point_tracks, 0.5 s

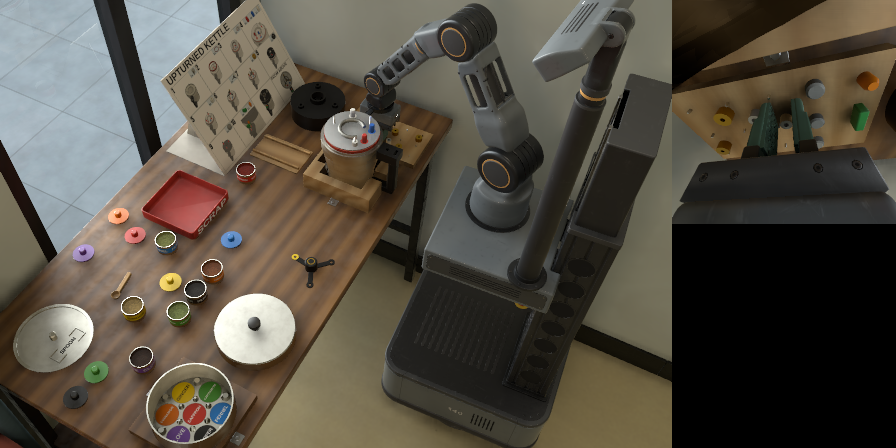R 115 -246 1970, 0 62 78, -87 -39 31, 19. Base. Camera 1420, 0 -62 -78
0: (379.8, 99.0, 1.877)
1: (383.9, 135.0, 1.964)
2: (371.2, 129.9, 1.976)
base: (0.000, 0.000, 0.000)

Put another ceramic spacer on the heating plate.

0: (380.1, 96.4, 1.870)
1: (381.0, 131.4, 1.960)
2: (374.4, 128.7, 1.967)
